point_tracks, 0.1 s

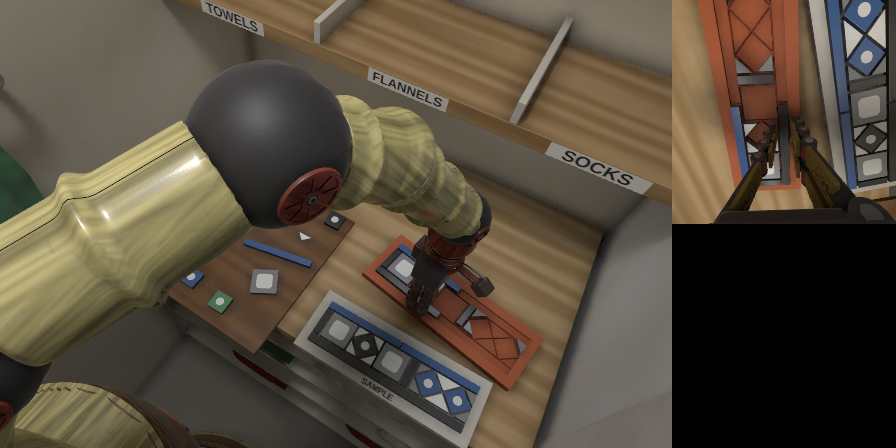R 167 143 885, -4 56 83, -68 60 -43, 19. Base. Camera 845, 3 -56 -83
0: (435.6, 267.5, 0.786)
1: (427.5, 290.4, 0.894)
2: (415.6, 303.8, 0.877)
base: (0.000, 0.000, 0.000)

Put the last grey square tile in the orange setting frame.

0: (436.2, 265.8, 0.780)
1: (429.5, 287.3, 0.891)
2: (414.5, 304.2, 0.869)
